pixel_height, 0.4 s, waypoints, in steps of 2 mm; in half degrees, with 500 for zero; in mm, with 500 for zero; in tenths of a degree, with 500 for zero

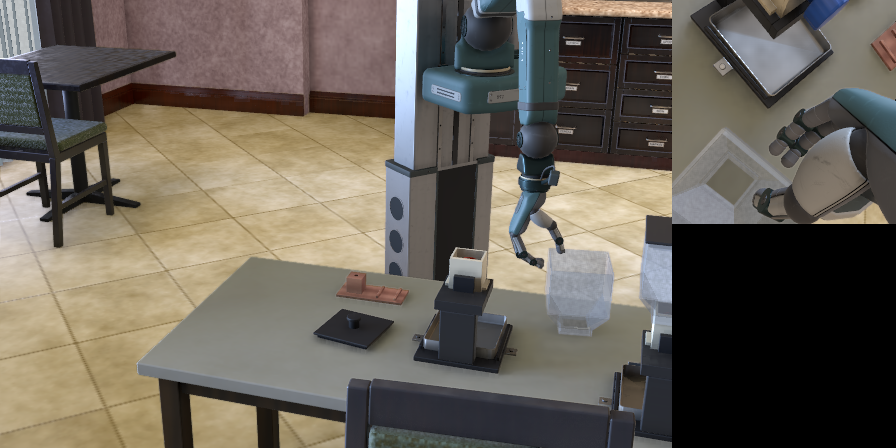R 423 706 1656, 60 79 -15, -78 61 12, 33, tips 15 23 124, 24 71 125, 6 70 126. Base. Camera 1585, 0 36 93, 100 1 0

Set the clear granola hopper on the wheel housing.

R547264428499499500485t500507500i500492500m500490500 B499500500
